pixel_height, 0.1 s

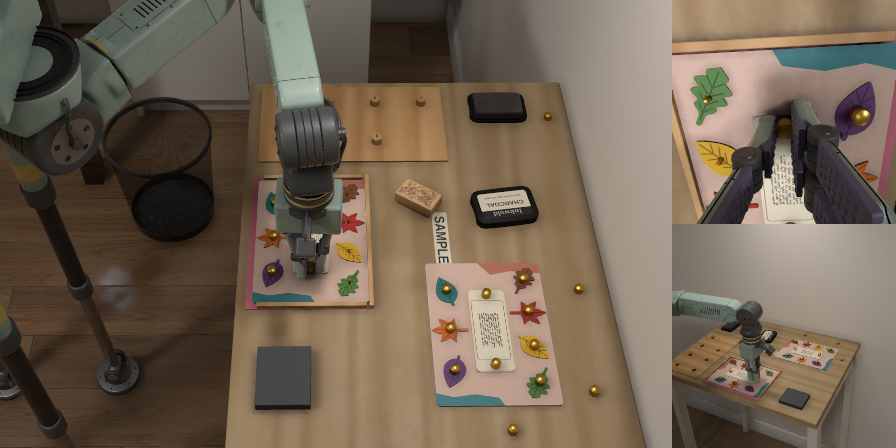R -32 995 710, 0 100 0, -100 0 5, 10. Base. Camera 1016, 0 79 61, 100 0 0

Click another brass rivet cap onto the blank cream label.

R310259022500500500513 B500500500
